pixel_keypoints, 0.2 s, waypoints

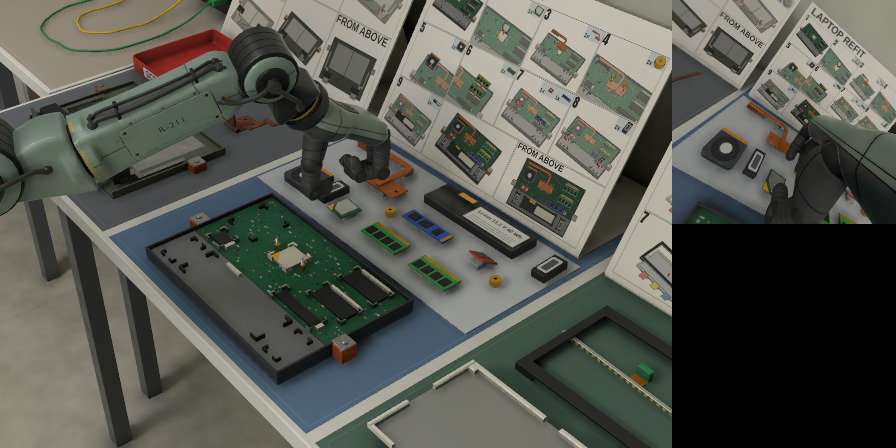R 13 -48 1360, 3 81 58, 84 -34 43, 24, tips 22 26 128, 22 86 130, 8 52 90, -14 48 80. Base. Camera 790, -3 -81 -58

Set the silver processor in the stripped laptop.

R506345503t500500500i500500500m500500500r501500500 B500500500
